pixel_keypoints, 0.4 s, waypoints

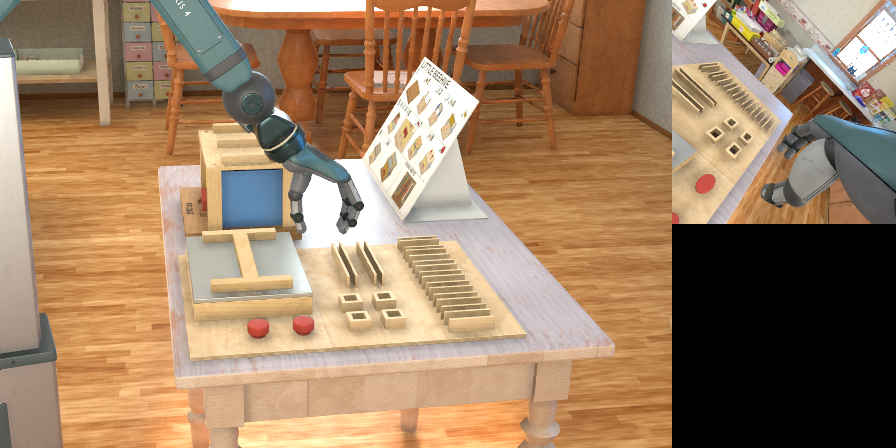R -22 0 1573, -3 93 37, 98 -6 21, 48, tips 15 15 124, 24 79 125, 7 78 125. Base. Camera 804, 2 -93 -37

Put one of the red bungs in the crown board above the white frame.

R486386502461499502508496502t500500500i500500500m500500500 B584501513
